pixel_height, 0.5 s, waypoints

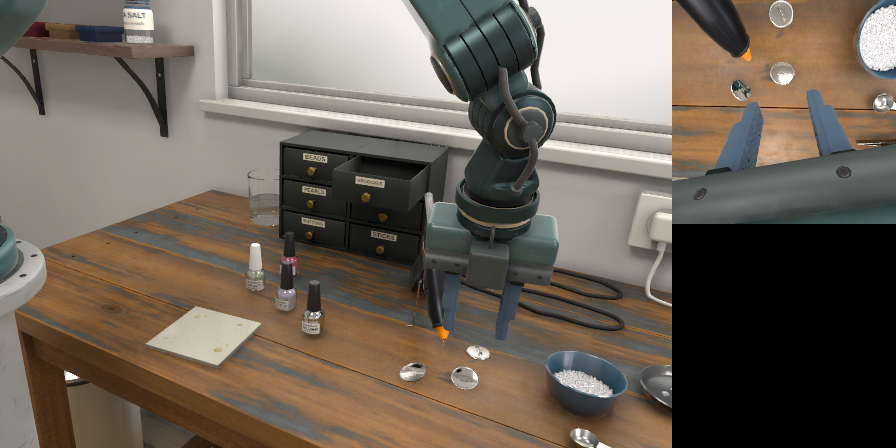R 153 276 477, 6 97 22, 96 0 -27, 40. Camera 368, 1 35 94, 100 -4 0

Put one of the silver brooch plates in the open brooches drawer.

R464371013500499500500
